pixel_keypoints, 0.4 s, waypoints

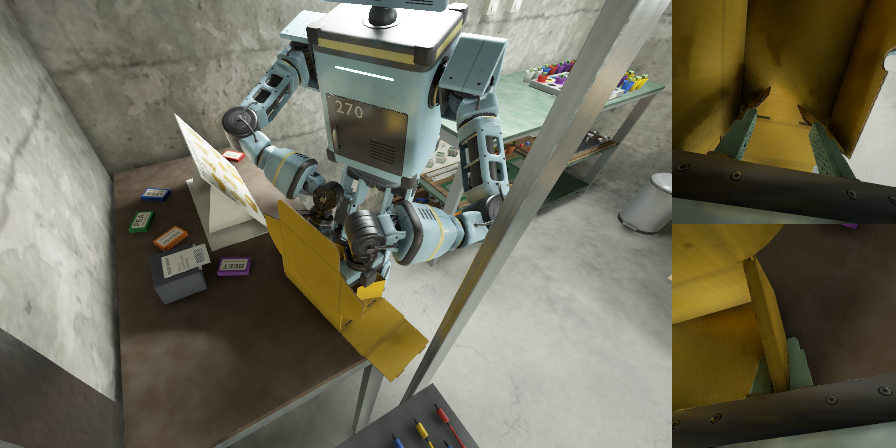R -91 100 900, -35 84 42, -63 -54 55, 11. L 43 161 751, -6 69 72, 78 -42 47, 62. Base. Camera 719, 2 -72 -69

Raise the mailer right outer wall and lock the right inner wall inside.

R481497498469552498464545493 L522548489529578493503607488 B500500499
